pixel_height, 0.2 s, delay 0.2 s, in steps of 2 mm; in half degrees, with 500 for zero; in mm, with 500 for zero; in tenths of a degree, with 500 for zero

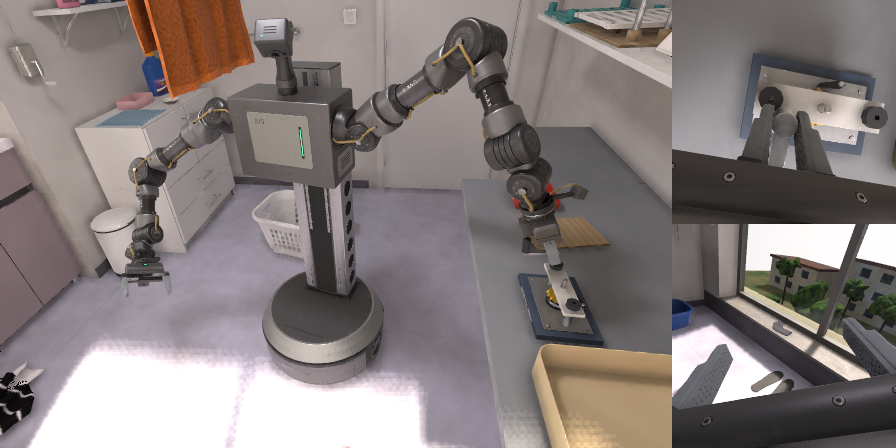R -644 807 879, 48 7 -87, -78 -41 -46, 110. L 458 577 683, 41 91 -10, -22 -1 -97, 21. Base. Camera 1514, -4 56 83, 100 7 0

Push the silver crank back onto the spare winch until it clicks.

R148290353 L568270467503495511479 B500500500
